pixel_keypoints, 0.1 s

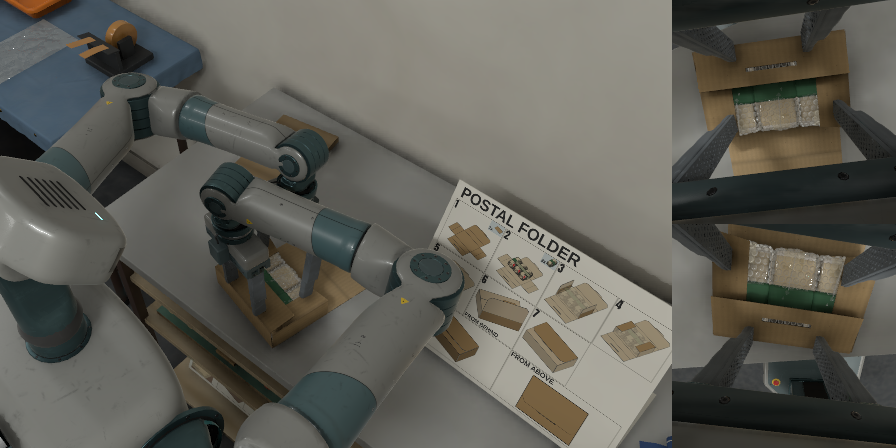R -163 121 1366, 1 66 75, 61 59 -53, 80. L -97 79 1410, -16 74 66, -62 -59 52, 128. Base. Camera 1167, -1 -66 -75

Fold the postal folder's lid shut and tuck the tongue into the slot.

R403540506395577505425630505 L454492504425529503471602502 B500500500
